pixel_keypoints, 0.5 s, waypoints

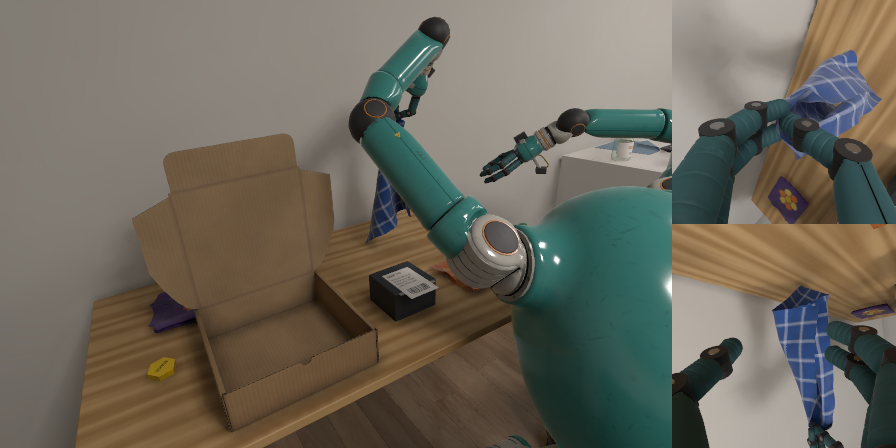R 436 -151 1097, -73 46 51, -34 40 -85, 70, tips 0 -44 146, 12 43 146, -12 43 146. L 168 -304 1060, -23 55 80, 62 72 -31, 0, tips 0 4 145, 12 -4 147, -12 -7 146. Base. Camera 1362, -9 -92 -39

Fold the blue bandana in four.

R690385500650414503650428496t500500500i500500500m500500500 L588246444568305456565297455t500472482i500523487m500520490
